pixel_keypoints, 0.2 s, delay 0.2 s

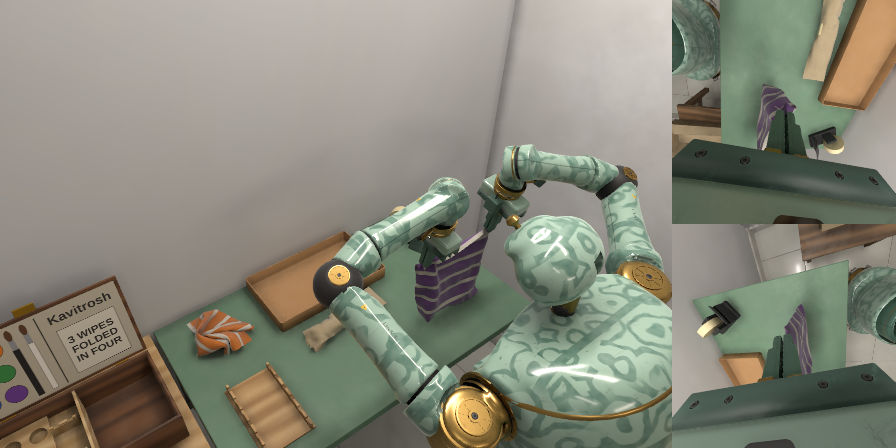R 380 2 1321, -10 64 76, 57 66 -48, 2. L 207 83 1231, -8 64 77, -58 -66 49, 2. Base. Camera 1087, -4 -77 -64

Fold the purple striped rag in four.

R655453535639499531643505533 L588505539576551533580557536 B500500500
